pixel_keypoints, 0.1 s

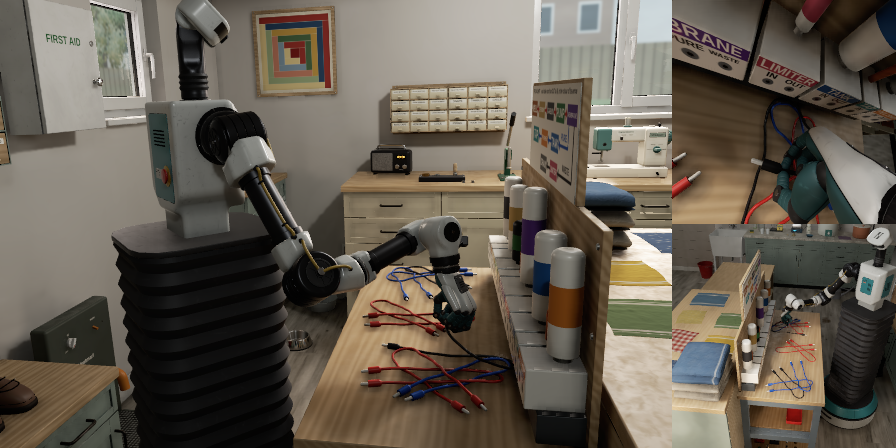R 246 237 1267, -34 85 39, 71 51 -49, 0, tips 18 36 105, 19 52 108, 7 45 62, -10 43 56, -22 42 51. Base. Camera 593, -4 -97 -22

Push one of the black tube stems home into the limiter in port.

R630587504612650506618658503t501514493i503485489m500500500r500500500l501499501 B500500500
